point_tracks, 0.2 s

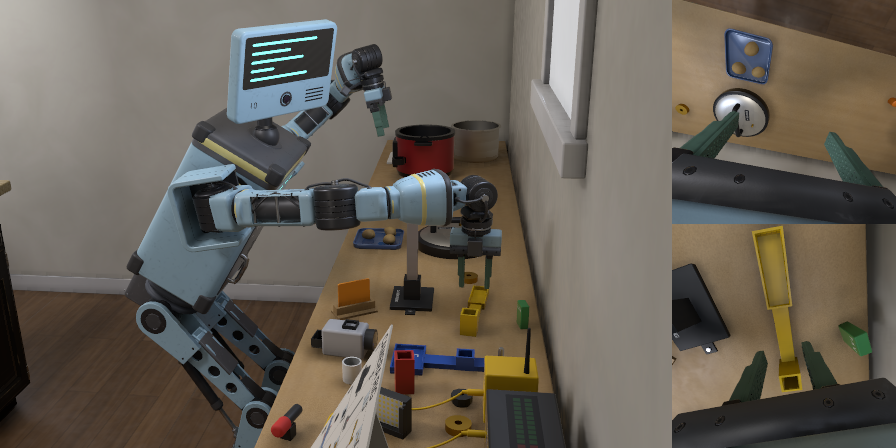R 313 131 1717, 2 95 31, 98 4 -21, 45. L 139 -285 2249, 24 93 28, 17 -32 93, 110. Base. Camera 792, -3 -94 -33
0: (475.1, 230.6, 1.680)
1: (458.8, 280.1, 1.724)
2: (488.0, 281.8, 1.710)
10: (372.8, 87.2, 2.216)
11: (384.2, 122.5, 2.310)
12: (379.3, 131.5, 2.189)
base: (0.000, 0.000, 0.000)

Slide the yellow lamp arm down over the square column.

0: (475.5, 237.0, 1.681)
1: (459.4, 285.1, 1.730)
2: (488.3, 287.9, 1.712)
10: (372.8, 87.4, 2.216)
11: (384.2, 122.7, 2.310)
12: (379.3, 131.7, 2.189)
